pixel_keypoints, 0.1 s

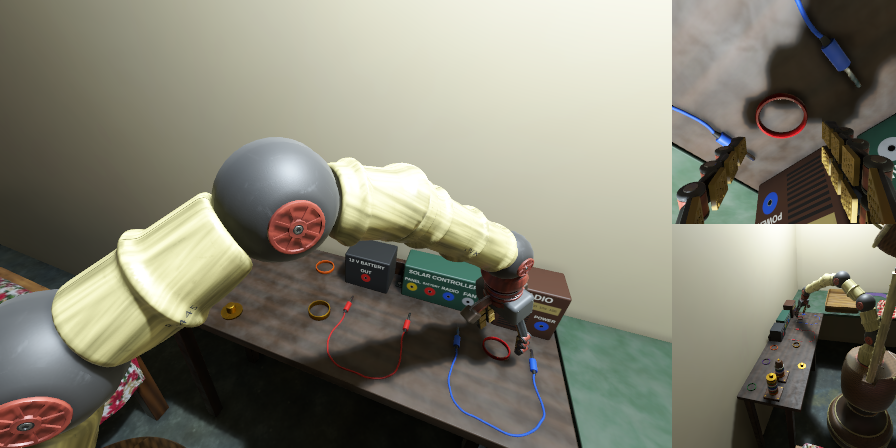R 374 245 681, 33 70 63, -45 -47 76, 76. Camera 630, -1 -85 -53

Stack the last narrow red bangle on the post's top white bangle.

R664624508
